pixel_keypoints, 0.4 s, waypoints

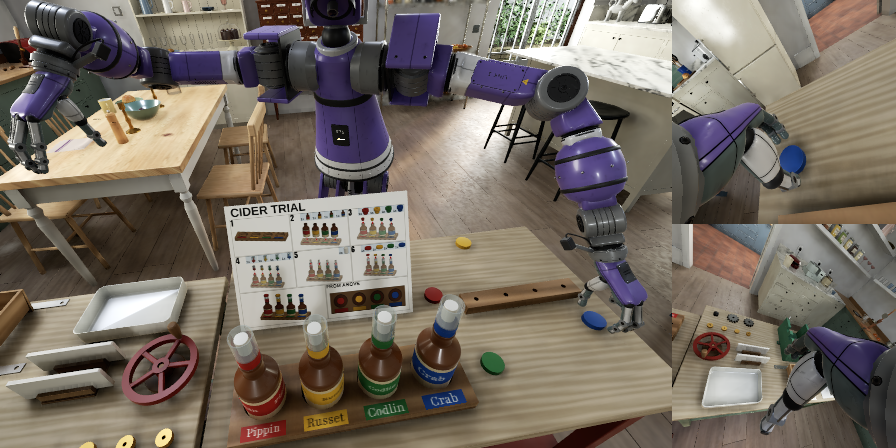R -510 -137 577, 3 78 62, -36 59 -72, 96, tips 15 -12 123, 21 106 124, 4 106 125, -13 107 122. L 606 207 688, 3 78 62, -38 -56 73, 57, tips 15 -11 125, 24 -83 125, 6 -83 125, -10 -40 66. Base. Camera 643, -4 -78 -62

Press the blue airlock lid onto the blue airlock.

R196294500t500500500 L786588516744623507772656522t501488499i499505500m500505499r500499498 B500500500
